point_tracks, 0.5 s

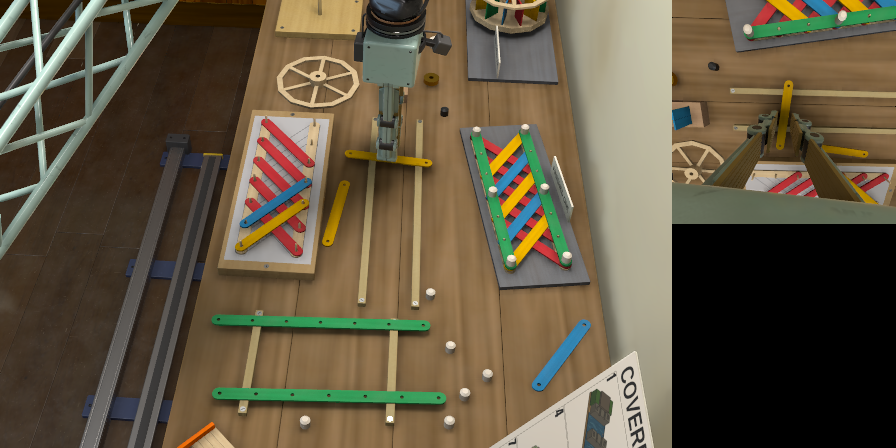R 90 -140 1545, 0 69 73, -19 71 -67, 27. Camera 1079, 0 -69 -73
0: (391.2, 84.3, 1.458)
1: (390.1, 131.7, 1.561)
2: (386.0, 149.6, 1.530)

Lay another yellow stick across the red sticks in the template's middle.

0: (390.4, 93.3, 1.471)
1: (389.5, 139.5, 1.574)
2: (385.4, 157.5, 1.543)
